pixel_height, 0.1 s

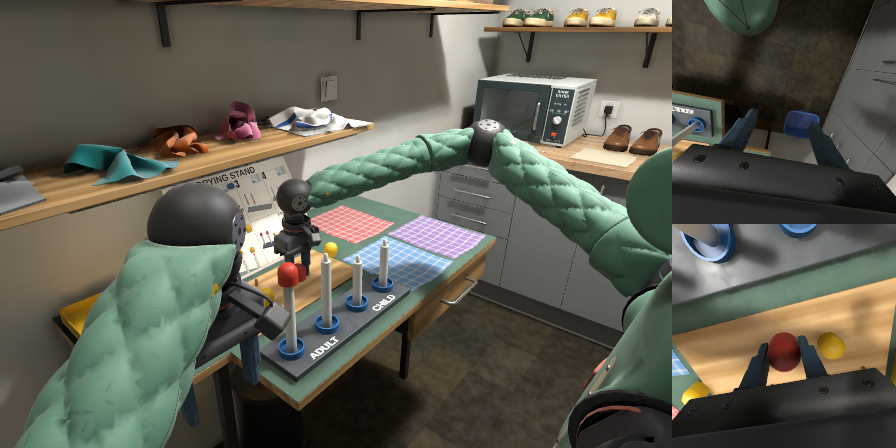R -96 570 938, 0 100 0, -67 0 -74, 38. L -132 383 370, 0 100 0, -68 0 -74, 71. Base. Camera 645, 0 42 91, 100 0 0

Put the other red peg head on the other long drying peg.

R297266098500500500462 L221391263 B500500500
